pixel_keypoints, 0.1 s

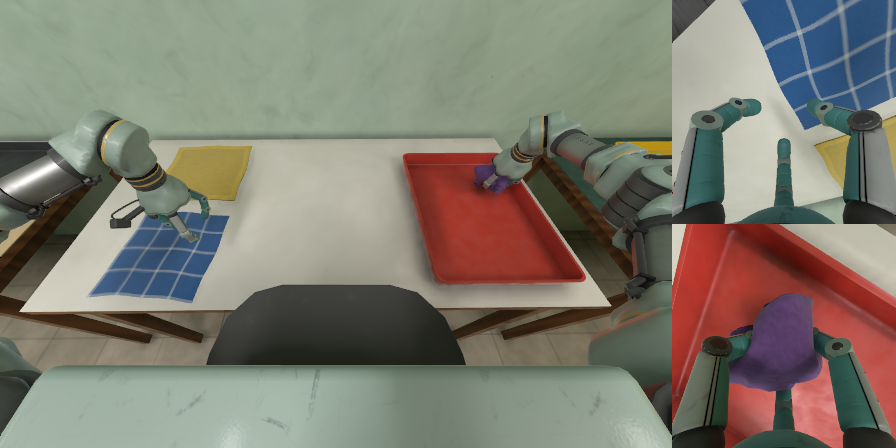R 527 -143 748, 15 31 94, 3 95 -32, 27, tips 0 -26 147, 17 8 147, -17 9 148. L -360 3 558, 0 58 81, -100 0 0, 60, tips 0 38 147, 33 -19 146, -33 -19 147. Base. Head 0 54. Camera 587, 0 -58 -82

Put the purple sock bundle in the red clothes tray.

R673414533652436525654448532t500502499i496499499m504498499 L325450499338500500372500499t500500500i500500500m499500500 B500500500
